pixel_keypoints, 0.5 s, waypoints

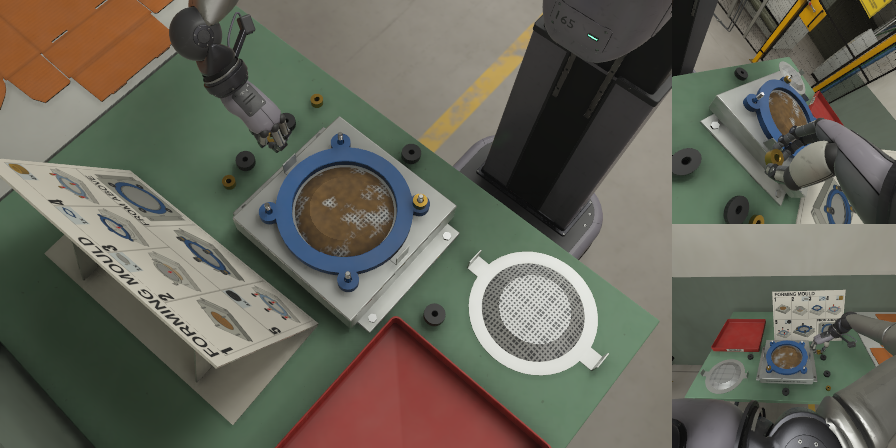R -103 -136 1028, 3 40 92, 75 60 -28, 14, tips 13 26 104, 20 54 105, 5 51 104, -8 36 47. Base. Camera 991, -3 -39 -92

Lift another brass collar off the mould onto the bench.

R419320598424375586433384590t501508498i499495499m501498499r500500500 B500500500
